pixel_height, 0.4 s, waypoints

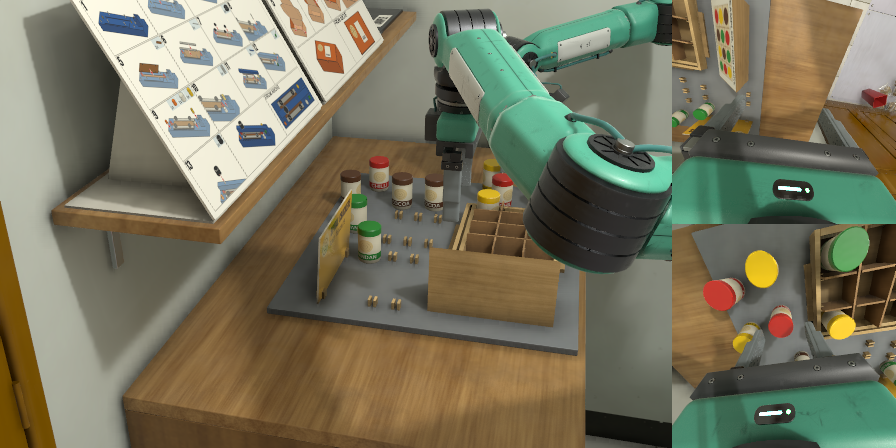R 332 603 1494, 0 100 0, -27 0 -96, 60. L 154 443 982, 0 100 0, -27 0 -96, 110. Base. Camera 723, -1 44 90, 100 2 0

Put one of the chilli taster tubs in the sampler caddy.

R503163108501500500500 L457193280 B500500500
